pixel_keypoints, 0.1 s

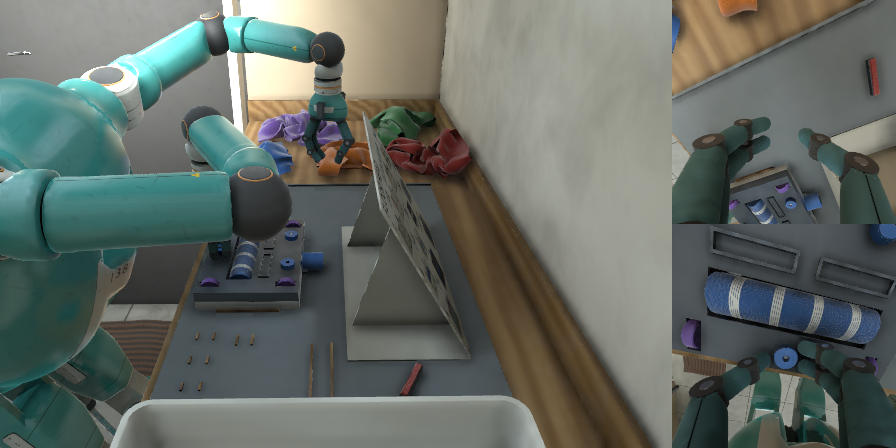R -224 40 1046, 0 88 48, 28 46 -84, 30, tips 0 -24 145, 12 23 147, -12 23 147. L -17 -156 1249, 0 88 48, 90 20 -38, 30, tips 0 24 145, 12 -23 146, -12 -22 146. Base. Camera 606, 0 -87 -49

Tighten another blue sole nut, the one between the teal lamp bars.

R376444500381519502385540498t500500500i500500500m500500500 L491320500502399499481394501t500499500i500500500m500501500 B500500500
